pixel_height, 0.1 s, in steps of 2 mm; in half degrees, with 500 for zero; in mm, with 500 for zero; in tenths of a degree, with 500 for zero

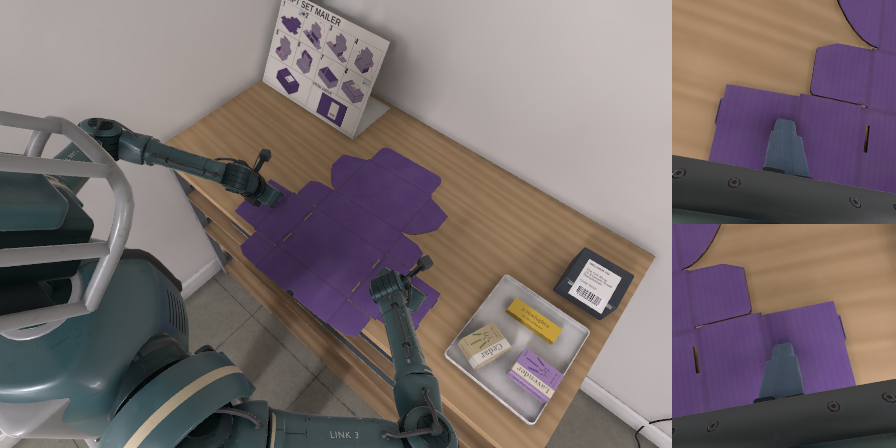R 157 952 427, 32 87 38, 77 0 -64, 0. L -180 952 714, 33 87 37, 76 -1 -65, 0. Base. Camera 1811, -1 84 55, 100 2 0

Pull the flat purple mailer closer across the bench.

R392303425497504503500 L267204424498503502500 B500500500
